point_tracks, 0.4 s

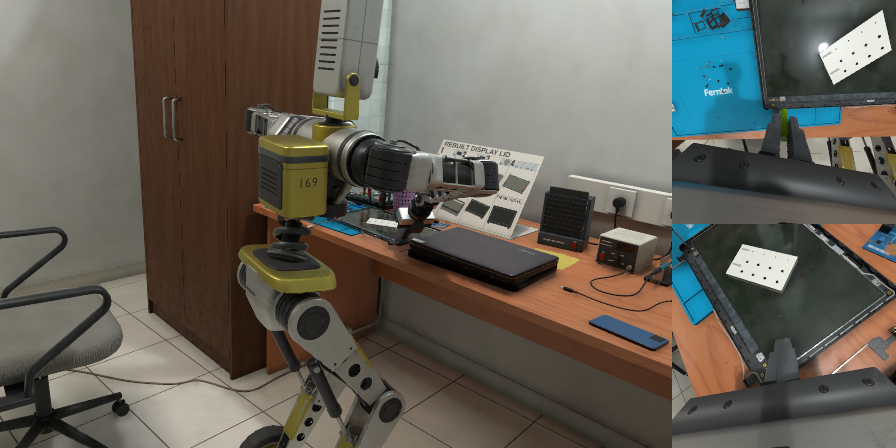R 218 34 1814, -23 55 80, 95 -4 30, 0. L 21 -118 1947, -6 95 30, 44 30 -85, 10. Base. Camera 1320, 4 -96 -29
0: (416.3, 212.2, 1.718)
1: (400.4, 233.7, 1.811)
2: (406.2, 233.4, 1.817)
10: (343.4, 154.0, 1.910)
11: (343.1, 189.7, 1.934)
12: (339.1, 187.5, 1.960)
base: (0.000, 0.000, 0.000)

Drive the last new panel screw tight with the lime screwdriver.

0: (416.3, 212.8, 1.719)
1: (400.5, 234.4, 1.812)
2: (406.2, 234.1, 1.818)
10: (343.4, 153.9, 1.910)
11: (343.9, 188.8, 1.946)
12: (338.1, 188.2, 1.949)
